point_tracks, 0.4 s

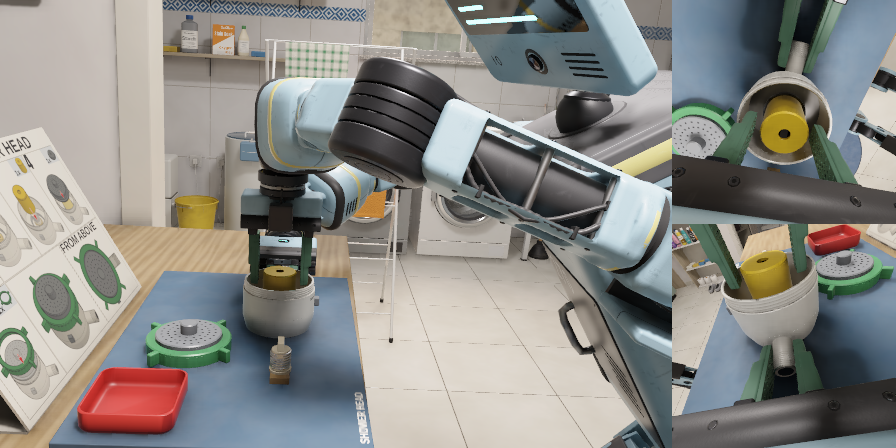R -88 115 996, 1 64 -77, -100 -4 -5, 21. L -82 73 913, -6 96 26, 100 5 5, 59. Base. Camera 1254, 6 -96 -26
0: (283.1, 245.3, 1.088)
1: (292.5, 296.7, 0.997)
2: (266.2, 295.8, 0.995)
10: (281.6, 192.7, 0.882)
11: (306.0, 274.9, 0.915)
12: (250.9, 272.6, 0.911)
base: (0.000, 0.000, 0.000)

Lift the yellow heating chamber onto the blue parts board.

0: (283.1, 245.1, 1.088)
1: (285.6, 296.3, 0.997)
2: (272.9, 295.8, 0.996)
10: (281.6, 192.7, 0.882)
11: (298.3, 274.6, 0.915)
12: (258.7, 272.9, 0.912)
